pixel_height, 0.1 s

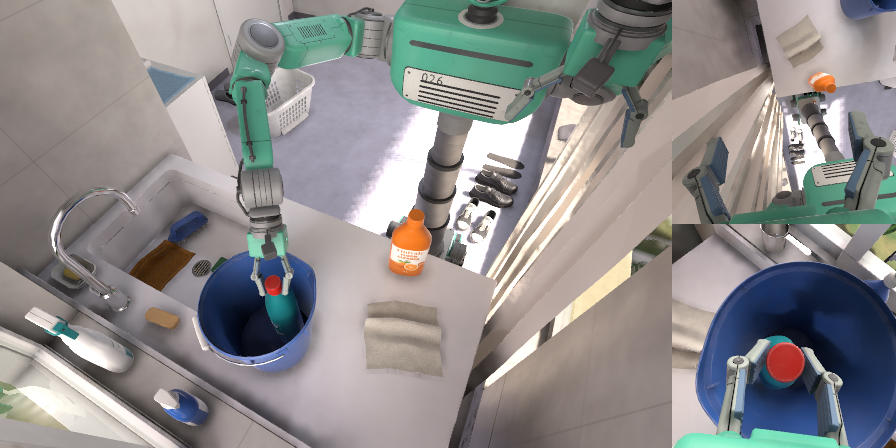R -164 698 341, 2 81 -59, -100 0 -2, 33. L 281 327 378, 0 100 0, -90 0 43, 116. Camera 947, -4 81 58, 100 5 0

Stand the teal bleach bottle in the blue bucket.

R273287250500500500529 L564128620
